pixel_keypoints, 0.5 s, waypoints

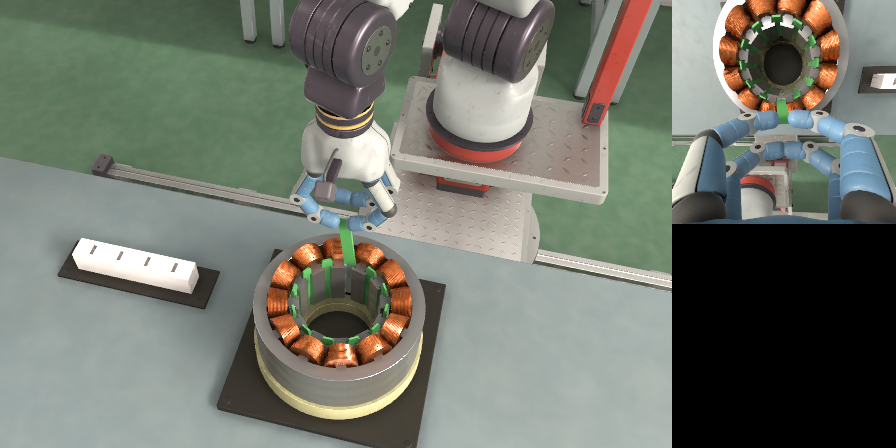R 14 -10 857, 3 65 76, -97 -17 18, 8, tips 19 -12 131, 18 12 132, -18 6 129, -18 -6 129. Base. Camera 856, 1 -61 -79

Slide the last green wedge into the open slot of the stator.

R508384509519496509502491507t500507496i500487493m500491495r500509495 B500501500
